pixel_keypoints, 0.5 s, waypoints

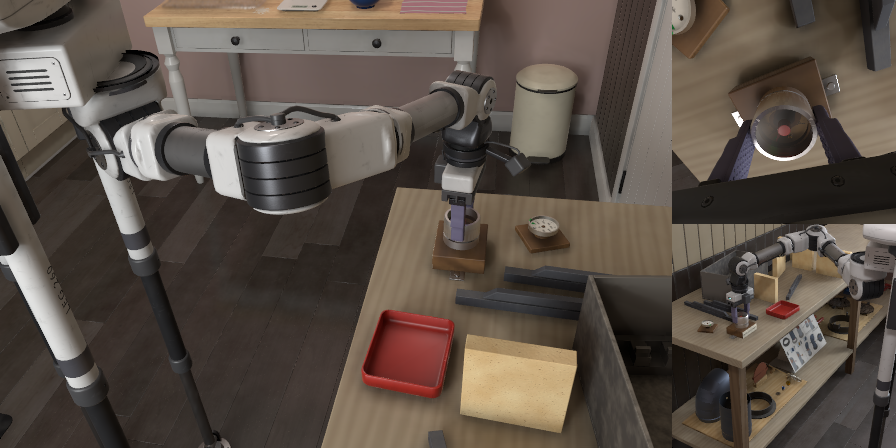R 209 -4 1027, 8 81 59, -37 57 -73, 58. Base. Camera 1489, -7 -80 -59

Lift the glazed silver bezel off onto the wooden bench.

R627399499609481494640506505 B500500500
